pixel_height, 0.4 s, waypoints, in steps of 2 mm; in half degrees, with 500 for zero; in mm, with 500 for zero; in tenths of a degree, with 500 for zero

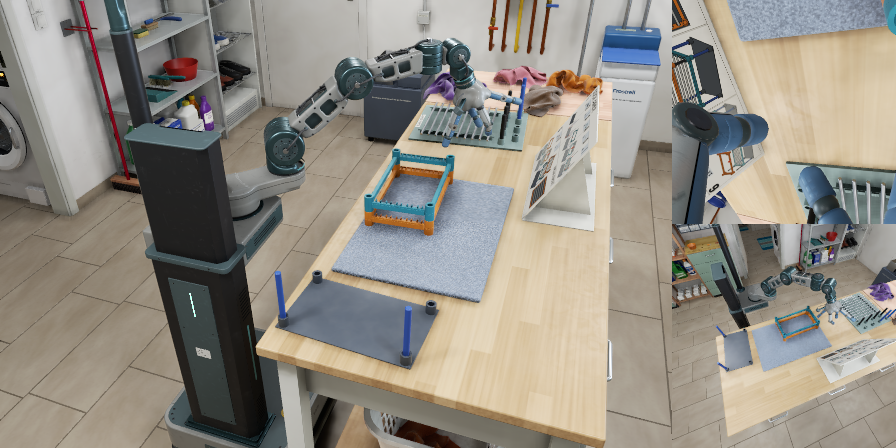R 415 745 1654, 41 90 11, -24 -1 97, 41, tips 0 -29 158, 124 0 138, 0 30 158, -124 0 138. Base. Camera 1812, -2 55 84, 100 4 0

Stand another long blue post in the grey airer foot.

R482126533500500500499t500500499i500500500m500500500r500500501 B593499492
